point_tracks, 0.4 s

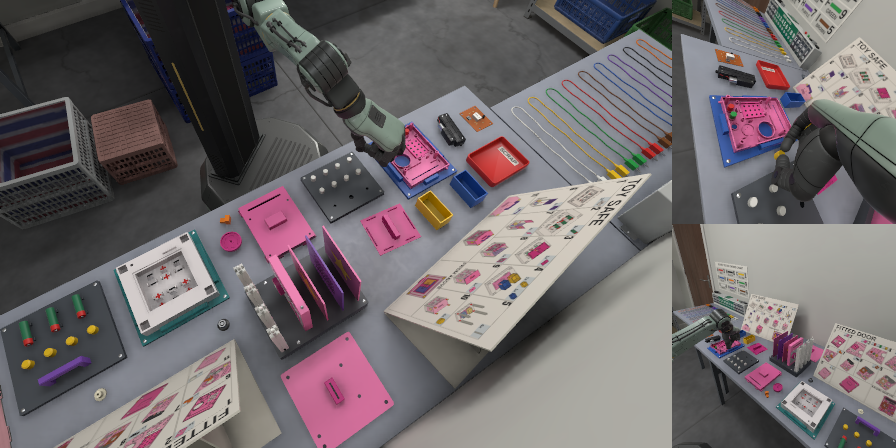R 96 -157 871, -2 45 89, 95 28 -12, 1, tips 22 39 129, 25 65 131, 8 54 77, -13 52 68. Base. Camera 770, 1 -45 -89
0: (383.6, 118.6, 0.764)
1: (372.2, 153.8, 0.872)
2: (381.1, 156.1, 0.869)
3: (0.022, 0.039, 0.129)
4: (0.025, 0.065, 0.131)
5: (0.008, 0.054, 0.077)
6: (-0.013, 0.052, 0.068)
base: (0.000, 0.000, 0.000)

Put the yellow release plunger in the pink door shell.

0: (403.2, 96.2, 0.800)
1: (389.9, 132.3, 0.908)
2: (397.9, 134.4, 0.906)
3: (0.023, 0.047, 0.126)
4: (0.026, 0.058, 0.128)
6: (-0.013, 0.051, 0.069)
